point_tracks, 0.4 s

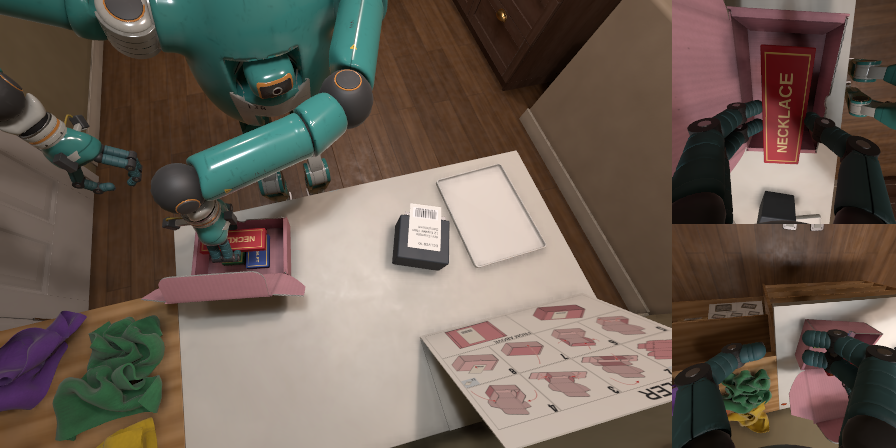R -454 -84 643, 24 45 86, 94 -33 -8, 36, tips 0 -27 130, 12 26 130, -12 26 131. L -226 33 649, -1 36 93, -7 -93 36, 43, tips 0 30 145, 12 -30 147, -12 -30 146. Base. Camera 751, 0 -36 -93
0: (67.3, 146.2, 0.540)
1: (112.2, 188.3, 0.645)
2: (135.1, 179.4, 0.641)
3: (0.000, -0.027, 0.130)
4: (0.012, 0.026, 0.130)
5: (-0.012, 0.026, 0.131)
10: (209.5, 217.7, 0.537)
11: (231.6, 224.8, 0.660)
12: (230.0, 252.5, 0.637)
13: (0.000, 0.030, 0.145)
14: (0.012, -0.030, 0.147)
15: (-0.012, -0.030, 0.146)
base: (0.000, 0.000, 0.000)

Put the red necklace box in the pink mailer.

0: (67.4, 146.4, 0.540)
1: (112.3, 188.4, 0.645)
2: (135.1, 179.5, 0.641)
3: (0.000, -0.028, 0.130)
10: (221.6, 229.0, 0.593)
11: (239.8, 236.5, 0.714)
12: (238.8, 256.2, 0.697)
13: (0.000, 0.021, 0.143)
14: (0.012, -0.022, 0.145)
15: (-0.012, -0.023, 0.145)
